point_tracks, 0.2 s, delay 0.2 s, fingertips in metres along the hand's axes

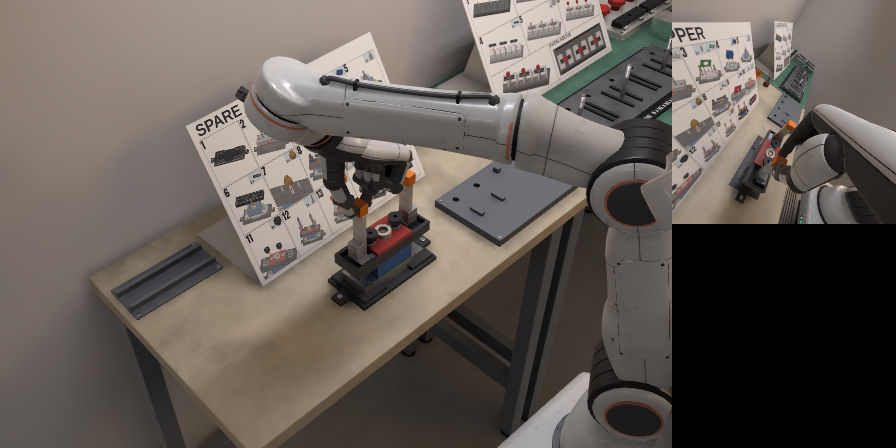R 35 -35 1159, 4 74 68, 75 -47 47, 2, tips 21 50 176, 22 82 178, 9 64 89, -15 61 80, -31 60 72. Base. Camera 942, -4 -74 -67
0: (356.3, 137.0, 1.078)
1: (352.4, 203.7, 1.154)
2: (363.0, 197.2, 1.164)
3 thumb: (0.021, 0.050, 0.176)
4 index: (0.022, 0.082, 0.178)
5 middle: (0.009, 0.064, 0.089)
6 ring: (-0.015, 0.061, 0.080)
7 little: (-0.031, 0.060, 0.072)
base: (0.000, 0.000, 0.000)

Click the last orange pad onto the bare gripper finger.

0: (356.7, 142.8, 1.085)
1: (353.4, 208.5, 1.161)
2: (363.0, 202.6, 1.171)
3 thumb: (0.026, 0.080, 0.165)
4 index: (0.028, 0.051, 0.165)
6 ring: (-0.015, 0.061, 0.079)
